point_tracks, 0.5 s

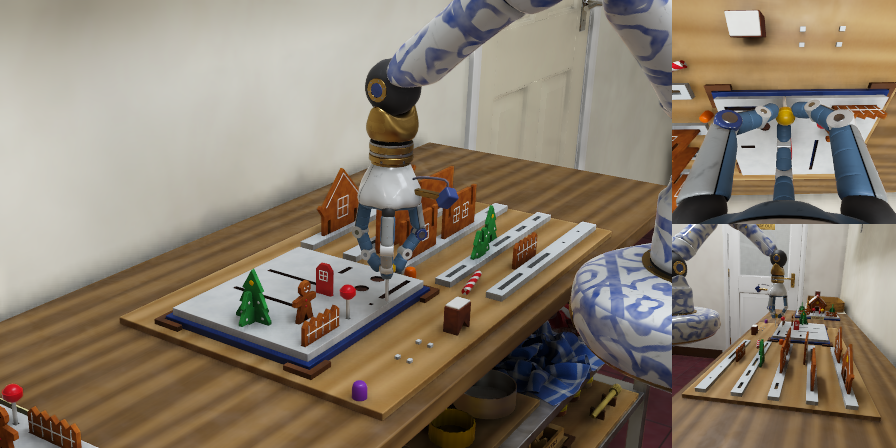R 72 57 1352, -1 94 33, -91 13 -40, 17, tips 0 -15 146, 16 9 146, -13 7 146. Camera 1397, 1 -94 -34
0: (389.2, 181.2, 1.312)
1: (398.0, 261.5, 1.359)
2: (374.9, 265.2, 1.344)
3: (0.000, -0.015, 0.146)
4: (0.016, 0.009, 0.146)
5: (-0.013, 0.007, 0.146)

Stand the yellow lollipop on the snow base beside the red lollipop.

0: (374.1, 182.2, 1.329)
1: (378.0, 262.5, 1.372)
2: (364.8, 264.5, 1.363)
3: (0.001, -0.002, 0.140)
4: (-0.002, -0.004, 0.135)
5: (0.002, -0.001, 0.137)
